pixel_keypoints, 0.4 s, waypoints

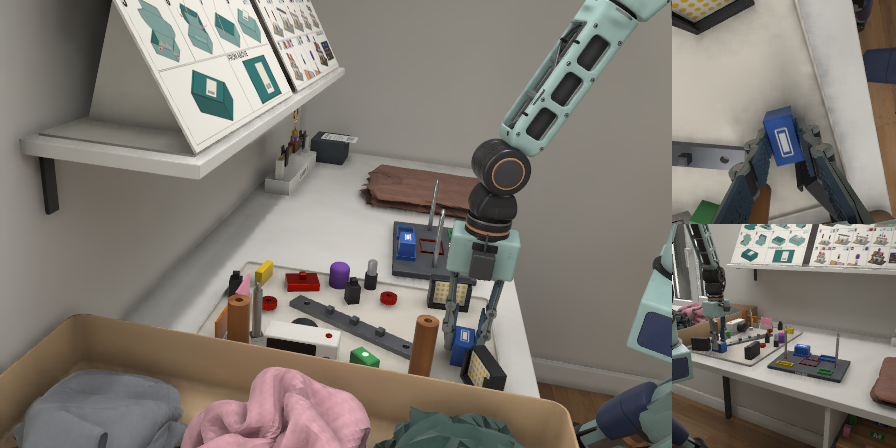R 202 178 892, -9 92 38, 97 17 -19, 31. Base. Camera 530, 9 -92 -38

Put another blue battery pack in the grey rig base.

R614463583590558578614565582 B500500500
